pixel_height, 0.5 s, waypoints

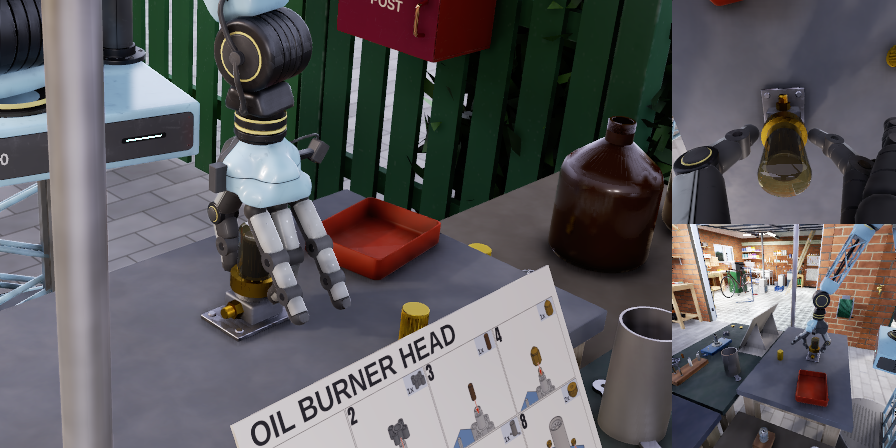R -54 625 1145, 0 100 0, 64 0 -77, 66, tips 0 -46 176, 30 125 157, 0 43 178, -30 125 157. Camera 688, 3 44 90, 100 -7 0

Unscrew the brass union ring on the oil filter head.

R253270063500617500501t500500500i500499501m500500500r500500500
